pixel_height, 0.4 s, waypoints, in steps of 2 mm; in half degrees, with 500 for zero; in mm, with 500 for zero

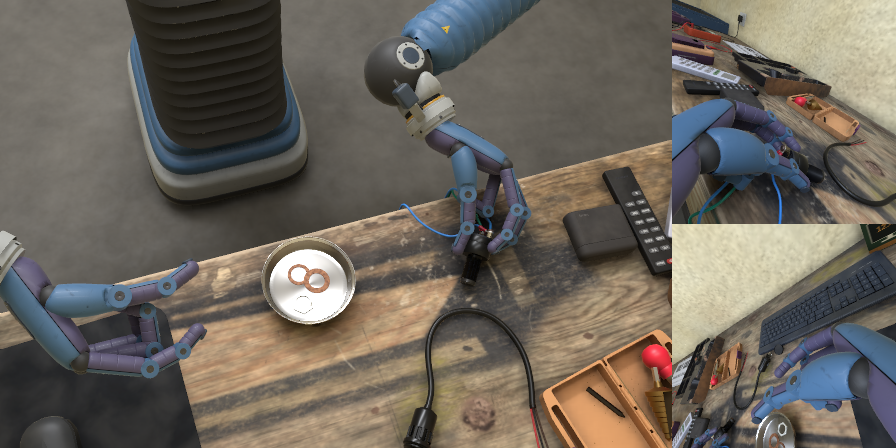R -101 580 217, 94 20 28, 19 40 -90, 24, tips 16 13 144, 15 70 142, 6 34 81, -9 32 70. L 213 729 358, -2 41 -91, -100 6 4, 28, tips 13 -23 145, 25 -63 142, 6 -68 143, -9 -36 57. Camera 1658, 5 89 46, 100 -6 0

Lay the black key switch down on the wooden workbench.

R184301539500500500501t499499500i500500500m500500500r500500500 L472242463500500500485t503467496i496515494m500523488r500500500
